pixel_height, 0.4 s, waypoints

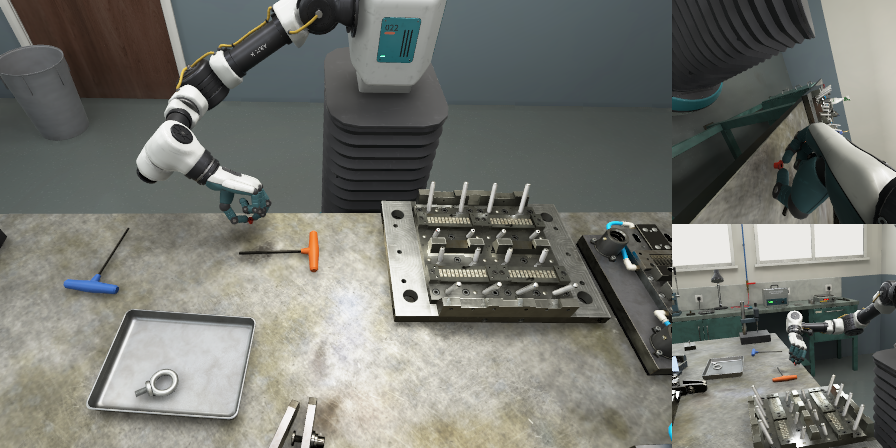R -148 669 585, 21 87 -44, 94 -6 33, 2, tips 17 34 106, 18 57 108, 6 43 69, -10 41 61, -22 40 56. Camera 686, 3 75 66, 100 -5 0

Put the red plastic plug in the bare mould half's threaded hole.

R255222022500500500498t501502500i501497499m500500500r500500500l500500500
